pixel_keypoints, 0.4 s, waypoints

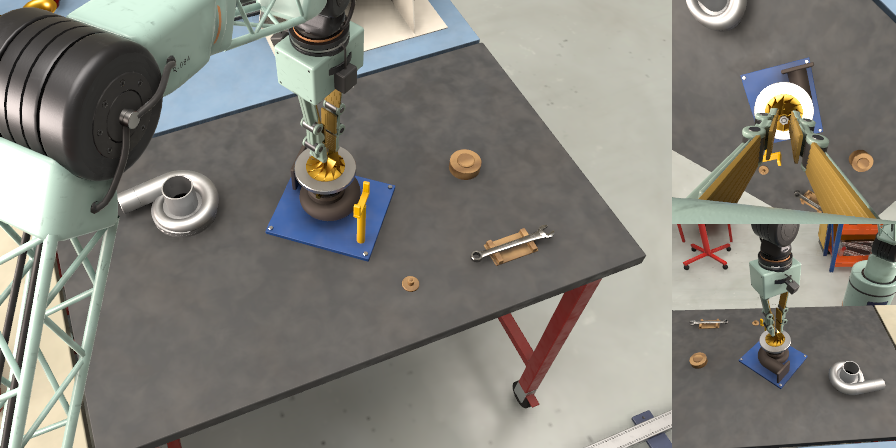R -20 -142 1229, 2 57 82, 65 -63 42, 20. Base. Camera 1123, -2 -57 -82

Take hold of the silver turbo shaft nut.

R485306500487392498488366502 B500500500
